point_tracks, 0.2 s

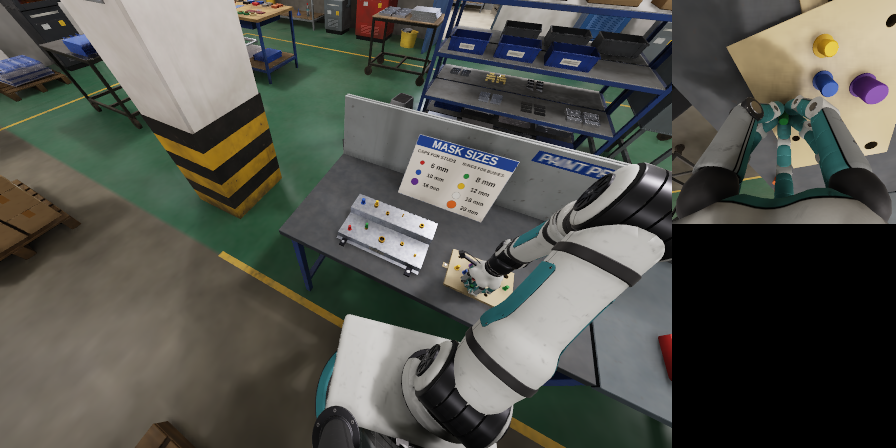R 519 236 857, 0 59 81, 98 16 -12, 11, tips 0 -13 147, 14 -5 147, 8 11 147, -8 12 147, -15 -5 146. Base. Camera 866, 0 -59 -81
0: (487.8, 271.6, 0.760)
1: (466.3, 283.9, 0.858)
2: (474.9, 285.5, 0.855)
3: (0.000, -0.013, 0.147)
4: (0.014, -0.005, 0.147)
5: (0.008, 0.011, 0.147)
6: (-0.008, 0.012, 0.147)
7: (-0.015, -0.005, 0.146)
base: (0.000, 0.000, 0.000)

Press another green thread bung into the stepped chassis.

0: (487.8, 271.6, 0.760)
1: (467.9, 284.1, 0.858)
2: (473.4, 285.1, 0.855)
3: (0.000, -0.009, 0.147)
4: (0.009, -0.003, 0.147)
5: (0.006, 0.008, 0.147)
6: (-0.005, 0.007, 0.147)
7: (-0.011, -0.004, 0.147)
